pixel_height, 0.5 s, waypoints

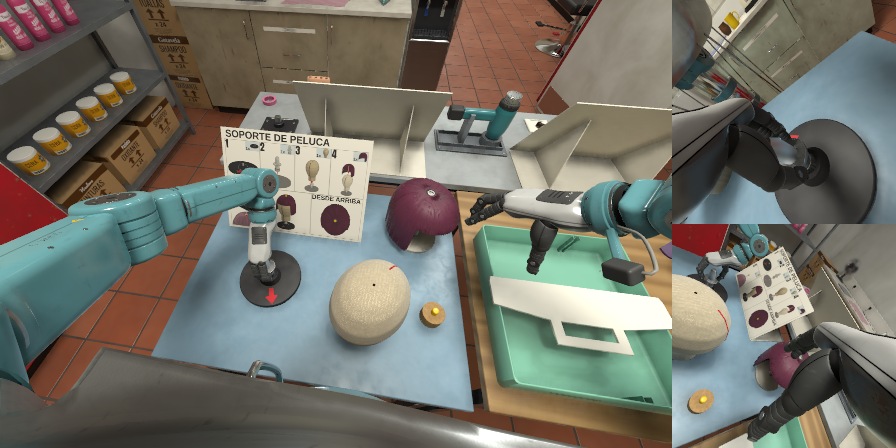R 276 385 245, 0 100 0, -57 0 82, 96, tips 15 -12 123, 21 106 124, 4 106 125. L -183 635 330, 0 100 1, -5 -1 100, 40, tips 19 -19 124, 20 -75 125, 4 -73 125. Base. Head 10 54. Camera 711, 0 81 59, 100 0 0

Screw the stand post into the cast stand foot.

R500241326t500500500 L265264077500537500484t494482496i500513497m501506498
